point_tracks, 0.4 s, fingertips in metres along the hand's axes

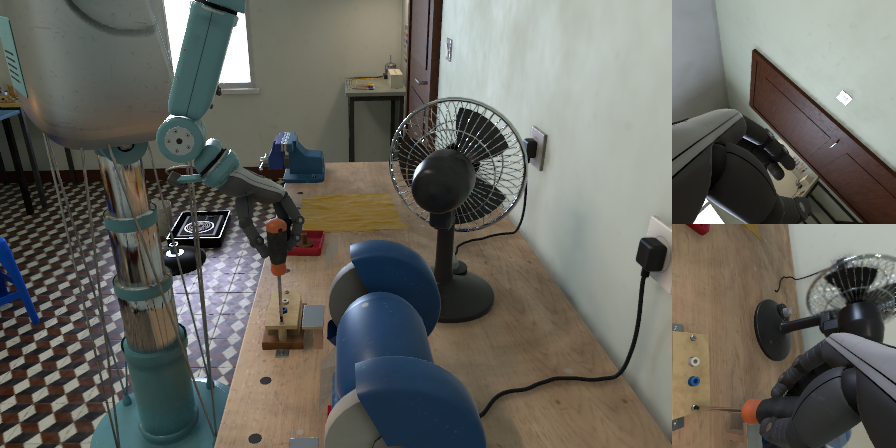R -98 36 877, 26 97 3, 82 -23 53, 22, tips 14 28 124, 21 62 124, 4 66 124. L -381 -389 1692, 44 33 84, -43 89 -13, 31, tips 15 -24 124, 21 -70 126, 4 -70 125. Base. Camera 577, -2 -91 -41
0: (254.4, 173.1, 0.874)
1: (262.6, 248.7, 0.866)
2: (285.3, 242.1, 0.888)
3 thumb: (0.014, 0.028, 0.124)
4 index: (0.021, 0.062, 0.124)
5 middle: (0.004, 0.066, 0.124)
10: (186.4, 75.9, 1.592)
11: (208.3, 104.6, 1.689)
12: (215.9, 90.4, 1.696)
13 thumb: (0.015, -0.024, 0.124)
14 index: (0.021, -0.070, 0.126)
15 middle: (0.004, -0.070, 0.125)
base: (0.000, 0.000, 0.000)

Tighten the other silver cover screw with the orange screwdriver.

0: (271.5, 171.8, 0.883)
1: (267.4, 246.5, 0.877)
2: (284.0, 245.5, 0.881)
3 thumb: (0.025, 0.049, 0.118)
4 index: (0.021, 0.054, 0.122)
5 middle: (0.004, 0.060, 0.123)
10: (186.6, 75.8, 1.592)
11: (208.5, 104.5, 1.689)
12: (216.0, 90.3, 1.695)
